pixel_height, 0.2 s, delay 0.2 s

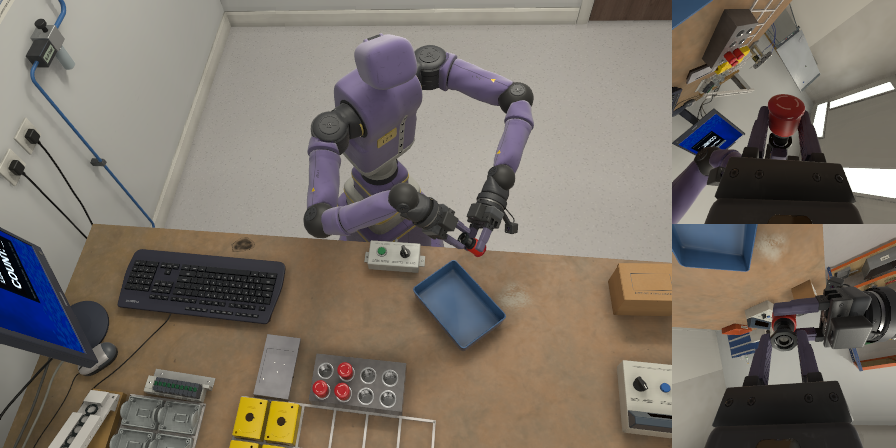R 118 1164 619, 68 70 -21, 43 -16 89, 29. L 147 1193 611, -44 18 -88, 58 -69 -43, 32. Camera 1421, -12 86 50, 99 14 0

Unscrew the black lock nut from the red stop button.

R460236257500500500511 L473244227500500500468
